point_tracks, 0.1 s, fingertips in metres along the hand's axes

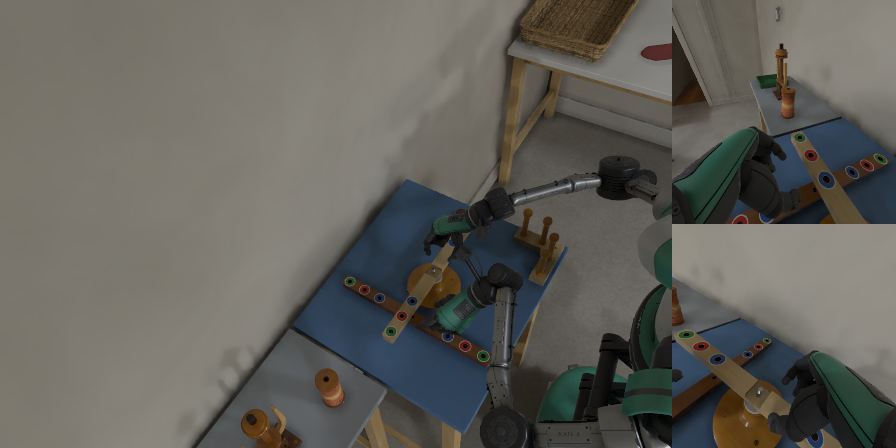R 272 81 1500, -9 78 61, -92 -30 25, 27, tips 15 17 124, 15 76 125, 7 43 73, -10 41 63, -22 40 57. L 233 219 1397, -33 21 92, 63 -67 38, 28, tips 15 -17 124, 15 -77 126, 6 -43 74, -10 -40 66, -22 -39 60. Base. Camera 1401, -15 -58 -80
0: (448.7, 217.7, 1.426)
1: (447.6, 256.7, 1.494)
2: (430.1, 251.0, 1.506)
3 thumb: (0.015, 0.017, 0.124)
4 index: (0.015, 0.076, 0.125)
5 middle: (0.007, 0.043, 0.073)
6 ring: (-0.010, 0.041, 0.063)
7 little: (-0.022, 0.040, 0.057)
10: (455.9, 309.4, 1.286)
11: (435.8, 305.6, 1.406)
12: (424.5, 320.1, 1.388)
13 thumb: (0.015, -0.017, 0.124)
14 index: (0.015, -0.077, 0.126)
15 middle: (0.006, -0.043, 0.074)
16 ring: (-0.010, -0.040, 0.066)
17 little: (-0.022, -0.039, 0.060)
base: (0.000, 0.000, 0.000)

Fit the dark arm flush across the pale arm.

0: (451.1, 209.8, 1.420)
1: (450.7, 246.1, 1.498)
2: (432.6, 242.3, 1.503)
5 middle: (0.006, 0.044, 0.074)
6 ring: (-0.010, 0.041, 0.065)
7 little: (-0.021, 0.040, 0.058)
10: (460.0, 314.9, 1.328)
11: (439.4, 311.7, 1.447)
12: (429.3, 326.3, 1.428)
13 thumb: (0.014, -0.017, 0.125)
14 index: (0.015, -0.077, 0.125)
16 ring: (-0.010, -0.040, 0.067)
17 little: (-0.021, -0.039, 0.060)
